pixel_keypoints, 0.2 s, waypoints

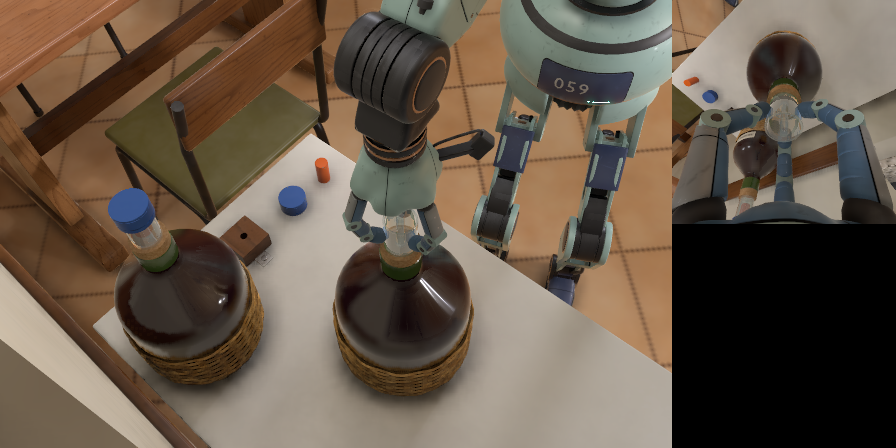R 71 4 776, 10 53 84, -27 83 -49, 33, tips 0 -26 146, 22 13 145, -19 12 145. Base. Camera 980, -9 -54 -84

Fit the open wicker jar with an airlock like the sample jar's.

R558410500565483496558525505t500519492i478487488m523485486 B500500500
